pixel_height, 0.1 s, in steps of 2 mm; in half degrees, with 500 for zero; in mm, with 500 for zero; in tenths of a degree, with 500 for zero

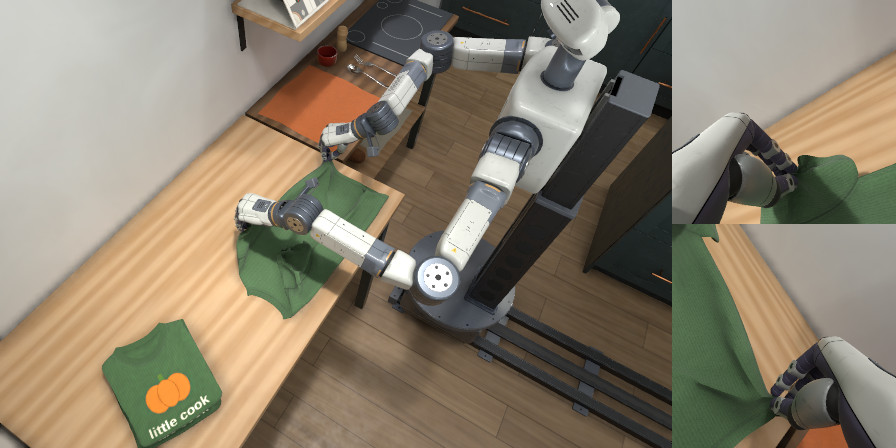R 46 1045 948, -19 98 9, -98 -19 2, 0, tips 15 39 125, 21 53 126, 2 47 125, -13 47 122, -28 49 109. L -156 1001 685, -29 94 17, 87 33 -37, 0, tips 14 -38 125, 20 -52 126, 5 -50 125, -13 -47 122, -28 -49 109. Base. Camera 1917, 6 83 56, 100 -7 0

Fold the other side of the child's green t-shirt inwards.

R331157438503500505500t504533484i499482492m503491495l500500500 L258221462504500507500t505468484i500519492m500508496r500500500l500500500 B500500500
